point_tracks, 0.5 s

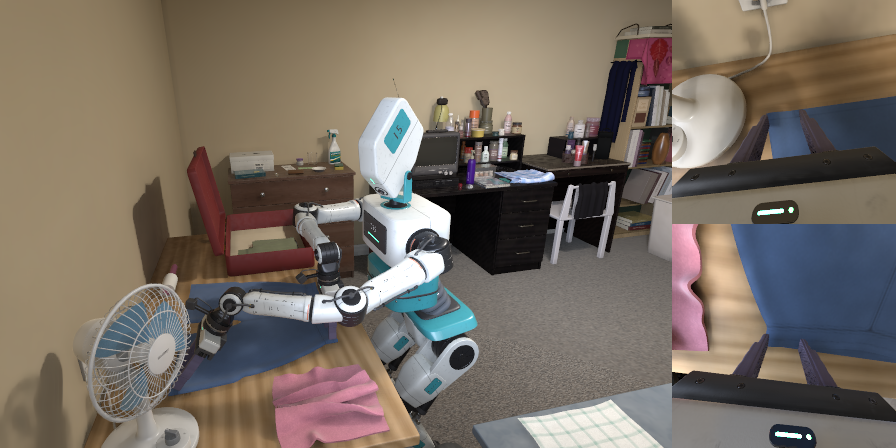R -18 328 1316, 3 94 34, -23 -32 92, 56. L -415 404 1119, -58 80 14, -22 -32 92, 57. Base. Camera 783, -2 -94 -34
0: (327.9, 294.0, 1.276)
1: (331.7, 334.9, 1.281)
2: (326.6, 321.5, 1.351)
10: (203.2, 340.8, 1.103)
11: (180.4, 366.1, 1.155)
12: (177.1, 385.0, 1.084)
base: (0.000, 0.000, 0.000)

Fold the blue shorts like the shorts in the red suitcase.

0: (328.0, 297.7, 1.280)
1: (331.8, 338.4, 1.285)
2: (326.6, 324.9, 1.355)
10: (202.7, 344.3, 1.106)
11: (179.8, 369.5, 1.157)
12: (176.7, 388.5, 1.087)
